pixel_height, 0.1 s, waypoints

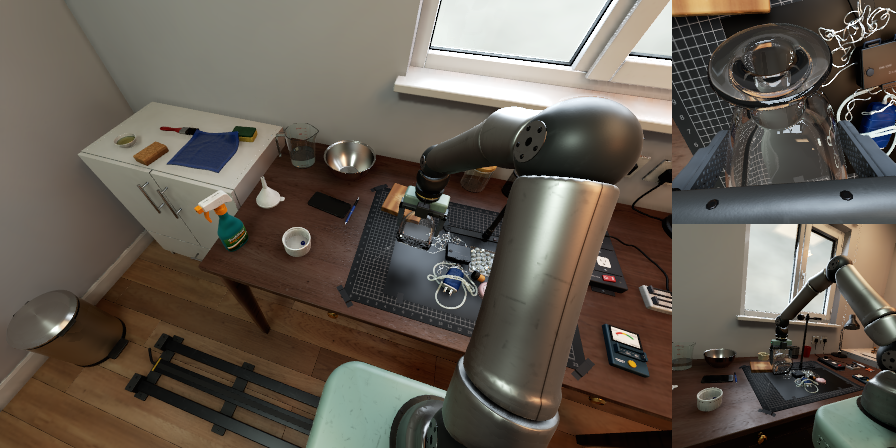R 241 637 488, 2 100 -9, 91 -5 -42, 97. Camera 754, 0 79 61, 100 0 0

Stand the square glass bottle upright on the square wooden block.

R415210127525517485483
